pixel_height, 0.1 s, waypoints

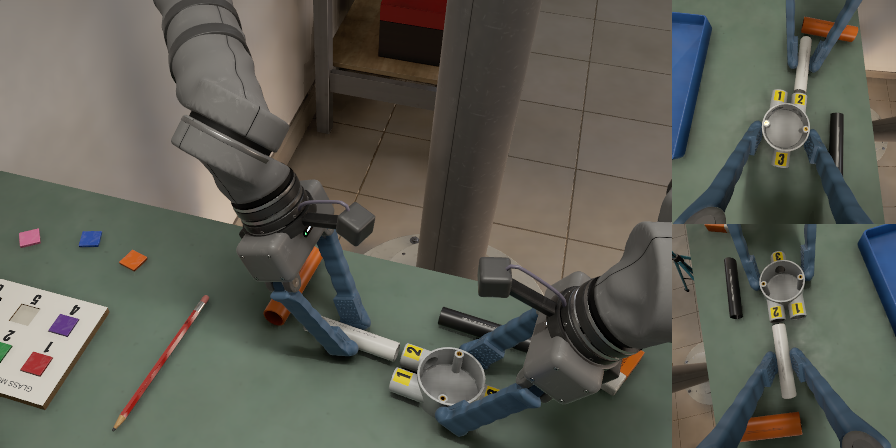R 9 613 436, 40 90 -17, -40 0 -92, 18. L 125 609 369, -46 87 20, 40 0 92, 62. Camera 634, 0 72 69, 100 0 0

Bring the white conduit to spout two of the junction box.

R352331021500500501482 L467385023500498500490
